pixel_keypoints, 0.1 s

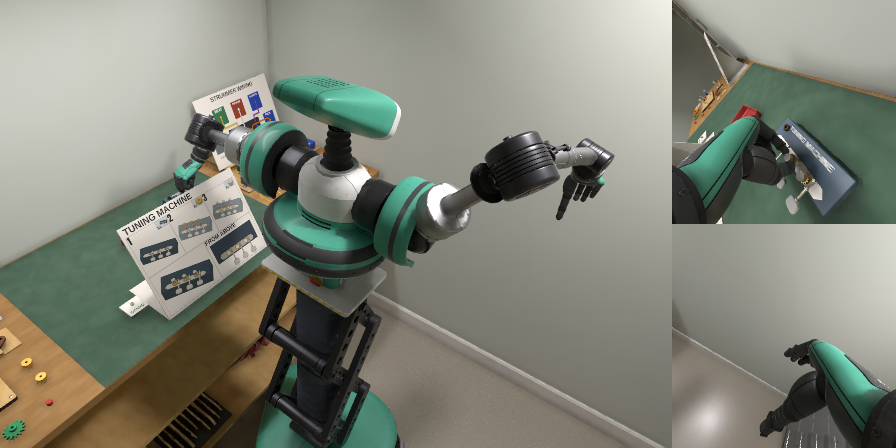R 588 -49 1186, -5 78 62, 60 -48 64, 96, tips 15 -12 123, 21 106 124, 4 106 125, -13 107 122, -28 104 102. L -571 -130 1779, -5 79 62, 81 -33 49, 1, tips 15 -36 125, 15 -62 126, 7 -43 74, -10 -40 66, -22 -39 59. Base. Camera 1092, 5 -78 -62

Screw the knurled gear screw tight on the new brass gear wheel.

R745410500 L347408499352448497350448502t501492497i502511497m500500498r500500498l501500499 B500500500
